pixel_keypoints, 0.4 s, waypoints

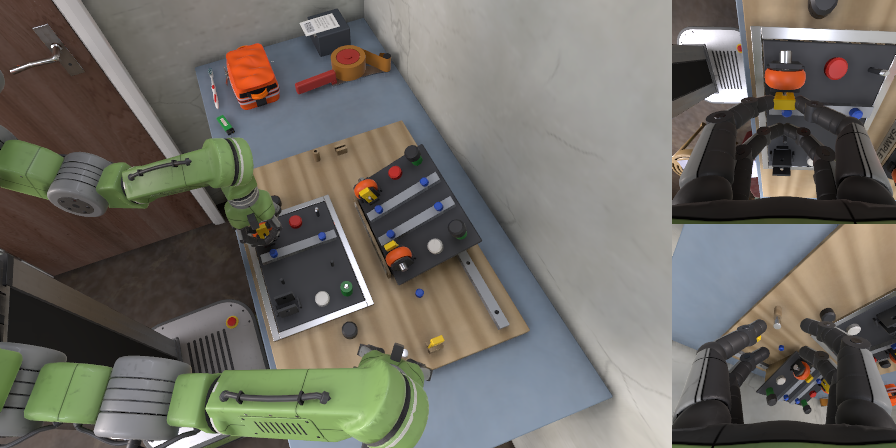R 94 243 650, 18 20 96, -94 -27 23, 37, tips 18 -26 147, 18 26 147, -18 26 147, -18 -26 146. L -163 21 864, 7 49 87, 94 -33 11, 17, tips 19 17 145, 18 -17 145, -18 -5 145, -18 5 145. Base. Camera 856, -8 -49 -87

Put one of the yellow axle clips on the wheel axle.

R551735500573725499537705501t500500500m500500500r500500500 L414477517432516514423521516t500475488i502536479m500535475r500465475 B500500500
